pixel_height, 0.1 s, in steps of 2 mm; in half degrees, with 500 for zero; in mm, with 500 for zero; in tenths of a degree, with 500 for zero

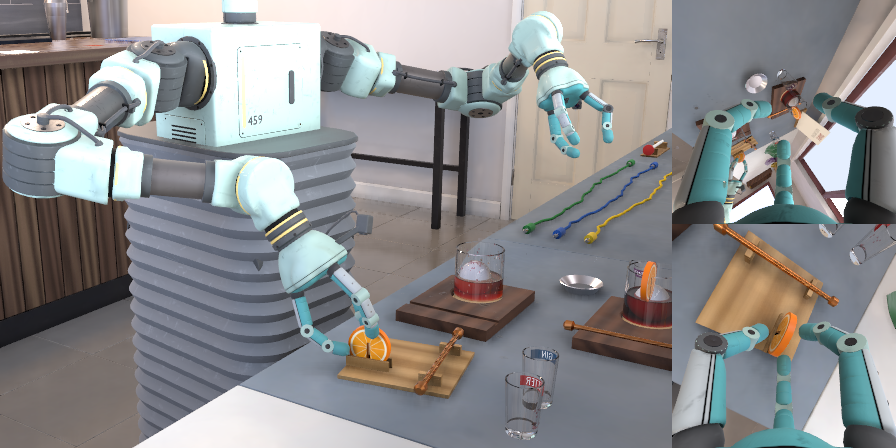R 31 436 1027, 57 79 -24, -38 0 -93, 40, tips 0 -28 146, 24 13 147, -24 14 147. L 441 260 1475, 26 77 -59, 96 -27 6, 60, tips 0 44 146, 21 -12 147, -38 -23 147. Base. Camera 1249, 0 27 96, 100 0 0

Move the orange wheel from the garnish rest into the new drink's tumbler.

R359332406500500500501i500500500m500500499 L582142495500500500501t500501500i500500500m500500500
